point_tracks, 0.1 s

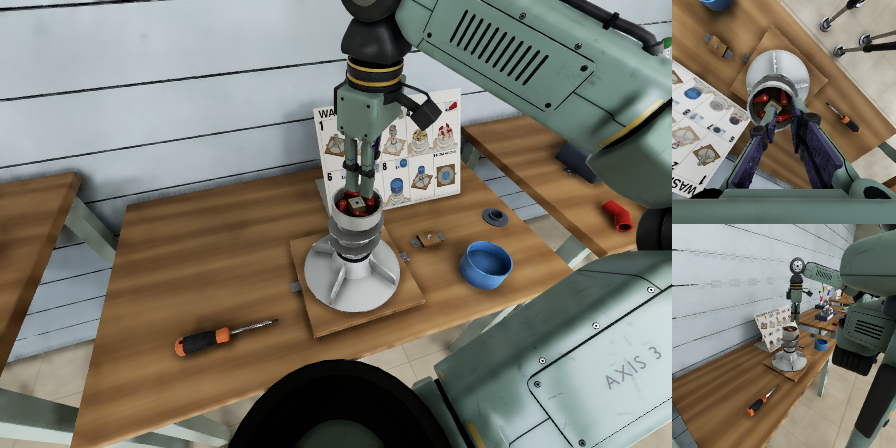R 44 -71 447, 0 66 75, -54 63 -56, 18. Base. Head 2 49. Camera 608, 0 -66 -75
0: (370.2, 102.9, 0.357)
1: (368.8, 171.3, 0.457)
2: (357.1, 184.4, 0.436)
base: (0.000, 0.000, 0.000)
head: (0.032, 0.850)

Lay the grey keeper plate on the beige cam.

0: (370.5, 103.0, 0.357)
1: (369.0, 171.3, 0.457)
2: (357.3, 184.4, 0.436)
base: (-0.003, -0.017, 0.016)
